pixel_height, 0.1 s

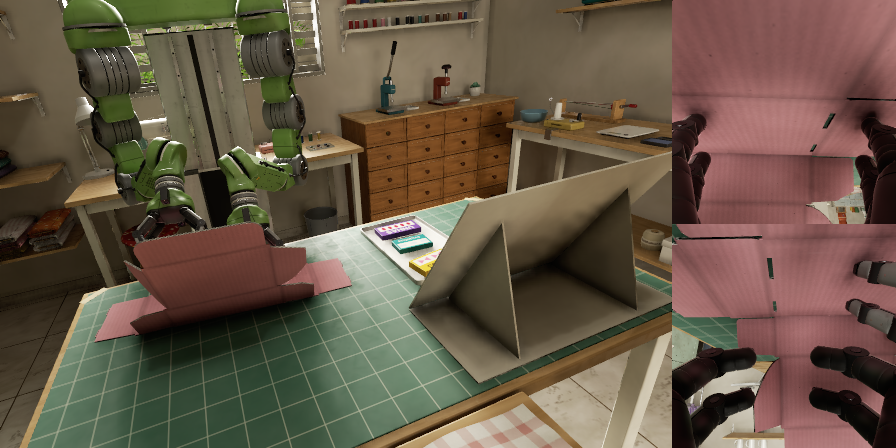R -359 349 676, 19 64 -75, 97 0 25, 39, tips 19 -28 131, 18 27 131, -18 28 130, -18 -32 131. L -213 426 717, 16 78 -60, 97 0 25, 126, tips 18 73 148, 18 -73 147, -18 -74 147, -18 74 147. Base. Camera 453, -4 41 91, 100 9 0

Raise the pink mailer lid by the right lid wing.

R168246116510499504500t500500500i500499500m500500500r500503499 L258276015501500500489t503486504i500520505r500499500 B500500500
